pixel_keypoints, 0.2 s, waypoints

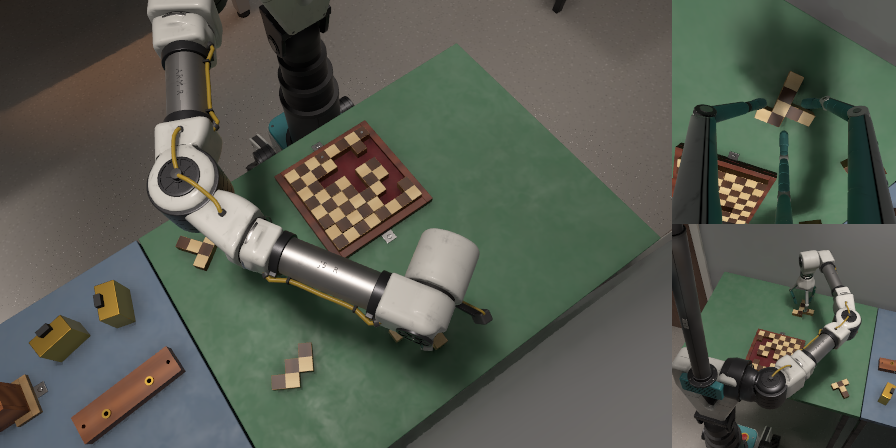R 154 163 907, 6 38 92, -87 47 -13, 60, tips 0 -36 199, 31 19 199, -32 18 199. Base. Camera 961, -7 -39 -92

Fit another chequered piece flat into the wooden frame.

R592613504602621503568654503t500500500i500500500m500500500 B500500500
